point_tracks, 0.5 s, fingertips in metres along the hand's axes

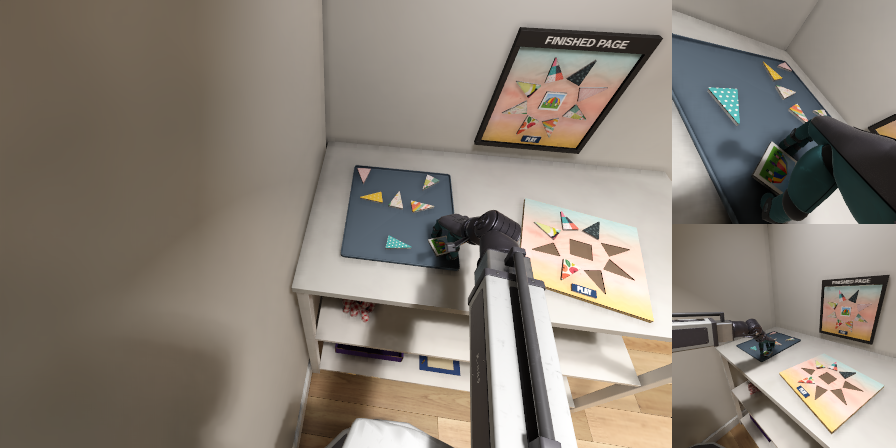R 296 57 915, 0 62 78, -25 -76 60, 63, tips 15 8 122, 24 86 123, 6 85 123, -8 31 78, -18 32 71. Base. Camera 770, 0 -62 -78
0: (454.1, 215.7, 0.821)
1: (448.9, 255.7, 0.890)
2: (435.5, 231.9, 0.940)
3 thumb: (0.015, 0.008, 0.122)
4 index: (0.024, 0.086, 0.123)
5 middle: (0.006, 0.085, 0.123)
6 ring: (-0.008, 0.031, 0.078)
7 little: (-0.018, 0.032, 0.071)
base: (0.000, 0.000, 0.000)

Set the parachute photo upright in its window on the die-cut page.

0: (453.7, 216.6, 0.824)
1: (446.6, 252.9, 0.900)
2: (436.9, 235.5, 0.936)
3 thumb: (0.015, 0.013, 0.122)
4 index: (0.024, 0.080, 0.123)
5 middle: (0.006, 0.078, 0.123)
